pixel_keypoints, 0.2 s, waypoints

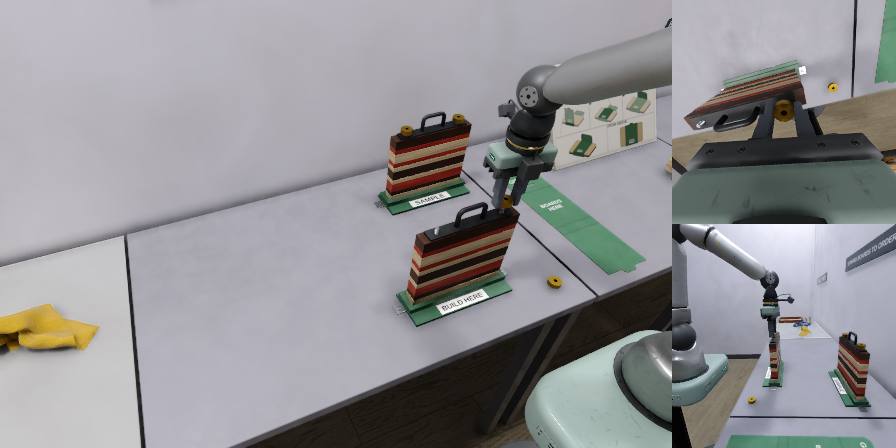R 327 -46 843, 0 74 68, 98 -15 16, 27. Camera 777, -1 -74 -68

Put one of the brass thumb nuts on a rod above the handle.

R684391507661470509670468504
